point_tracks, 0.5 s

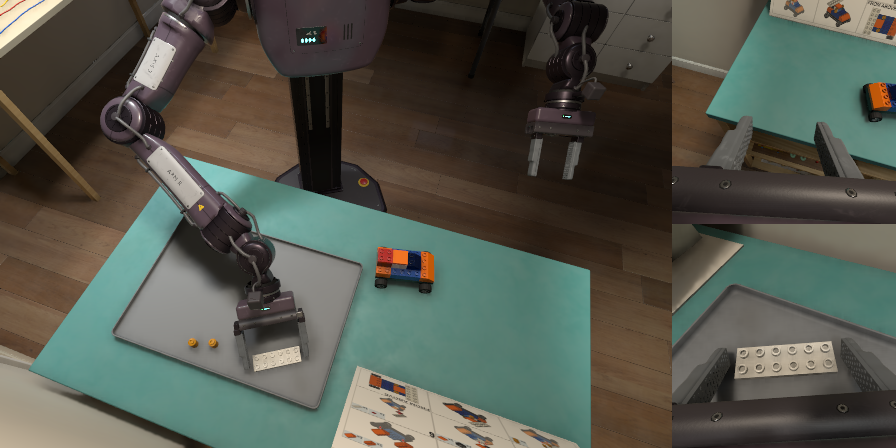R -120 265 759, 17 98 11, -98 18 -11, 108. L 437 -106 770, -9 98 16, -99 -10 6, 60. Base. Camera 807, 0 -51 -86
0: (264.1, 297.5, 0.746)
1: (306.5, 348.0, 0.766)
2: (243.2, 361.8, 0.752)
10: (560.7, 110.2, 0.750)
11: (529.5, 169.0, 0.772)
12: (569.5, 172.8, 0.767)
base: (0.000, 0.000, 0.000)

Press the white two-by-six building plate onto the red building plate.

0: (264.2, 297.4, 0.745)
1: (300.8, 349.2, 0.764)
2: (249.4, 360.4, 0.753)
10: (560.8, 110.3, 0.751)
11: (529.6, 169.1, 0.772)
12: (569.6, 172.9, 0.768)
